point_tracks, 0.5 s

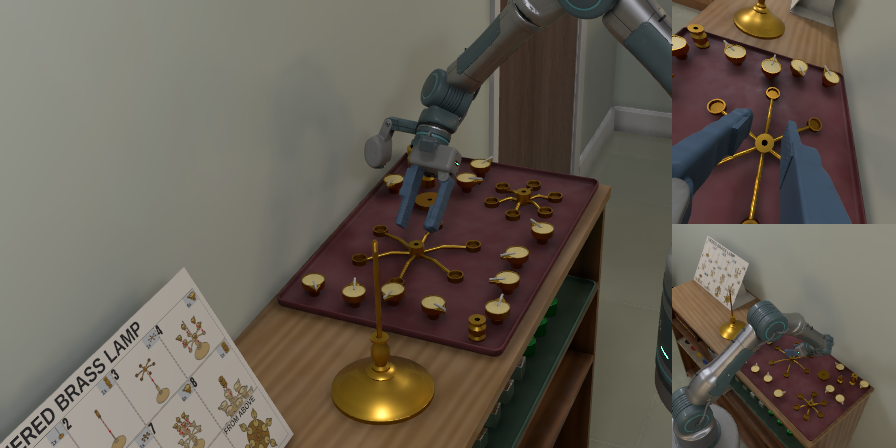R 125 -5 2014, -32 94 -14, -87 -23 44, 39. Base. Camera 1961, -6 -86 -51
0: (424.8, 158.0, 2.031)
1: (419.3, 223.8, 2.001)
2: (389.8, 216.4, 2.027)
base: (0.000, 0.000, 0.000)

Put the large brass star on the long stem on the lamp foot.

0: (426.0, 176.8, 2.049)
1: (420.3, 242.1, 2.017)
2: (391.1, 234.6, 2.044)
